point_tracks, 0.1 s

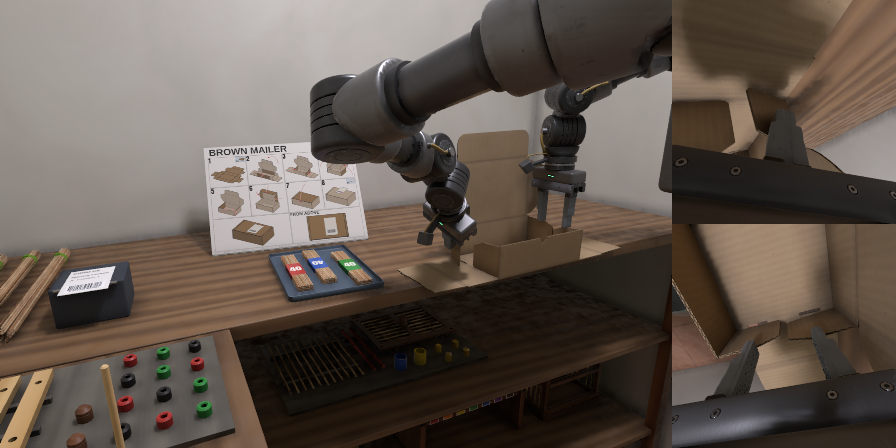R 524 -12 1033, 4 96 27, -38 -24 89, 60. L 258 42 970, 23 55 80, -58 -59 57, 0. Base. Camera 362, -4 -96 -26
0: (558.0, 168.2, 1.001)
1: (567.3, 221.8, 0.997)
2: (539.4, 214.2, 1.069)
10: (447.8, 211.1, 0.873)
11: (445.8, 238.8, 0.975)
12: (452.3, 244.2, 0.964)
base: (0.000, 0.000, 0.000)

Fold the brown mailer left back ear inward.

0: (558.4, 173.3, 1.004)
1: (568.3, 226.8, 0.999)
2: (539.8, 218.9, 1.073)
10: (472.5, 206.2, 0.880)
11: (460.5, 238.1, 0.979)
12: (466.3, 244.1, 0.967)
